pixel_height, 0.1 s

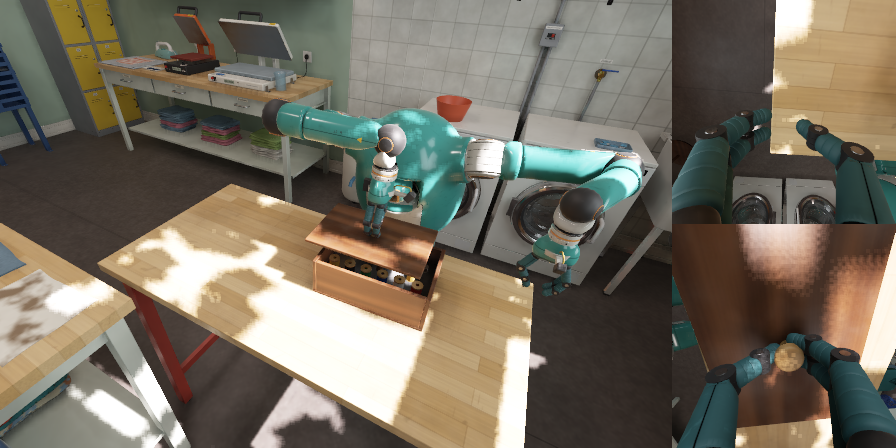R 119 510 693, -4 100 -6, -42 -7 -90, 6, tips 0 -11 144, 12 11 146, -12 14 146. L 516 584 578, 0 100 0, -90 0 45, 27, tips 0 22 145, 12 -21 146, -12 -22 146. Base. Camera 679, 2 58 81, 100 -3 0

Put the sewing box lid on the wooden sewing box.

R374229165500500500494t500521489i500482492m500478490 L536284095500500500501t500500500i500500500m500500500 B500500500
